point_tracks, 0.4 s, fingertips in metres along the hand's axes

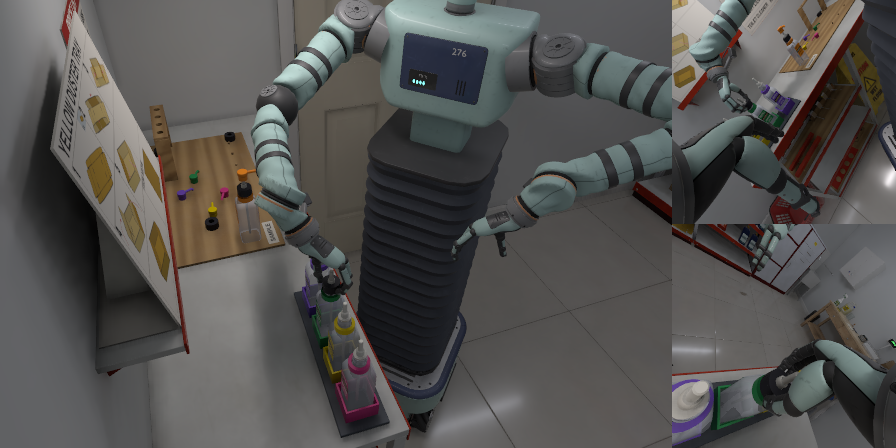R -10 114 954, -1 76 65, 87 33 -37, 32, tips 12 17 105, 18 62 105, 4 61 105. L 294 60 1008, -1 76 65, 100 -1 4, 81, tips 13 10 103, 18 -89 104, 3 -90 105. Base. Camera 879, 1 -76 -65
0: (330.3, 235.7, 0.876)
1: (318.6, 276.7, 0.964)
2: (341.7, 286.6, 0.945)
3 thumb: (0.012, 0.017, 0.105)
4 index: (0.018, 0.062, 0.105)
5 middle: (0.004, 0.061, 0.105)
10: (491.1, 206.4, 0.930)
11: (502.5, 251.7, 1.010)
12: (454.0, 252.5, 1.006)
13 thumb: (0.013, 0.010, 0.103)
14 index: (0.018, -0.089, 0.104)
15 middle: (0.003, -0.090, 0.105)
base: (0.000, 0.000, 0.000)

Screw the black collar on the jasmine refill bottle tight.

0: (330.2, 235.9, 0.876)
1: (324.1, 277.5, 0.962)
2: (335.7, 286.1, 0.946)
3 thumb: (0.015, 0.044, 0.096)
4 index: (0.017, 0.043, 0.100)
5 middle: (0.004, 0.052, 0.102)
10: (491.0, 206.2, 0.931)
11: (502.4, 251.6, 1.010)
12: (454.0, 252.4, 1.006)
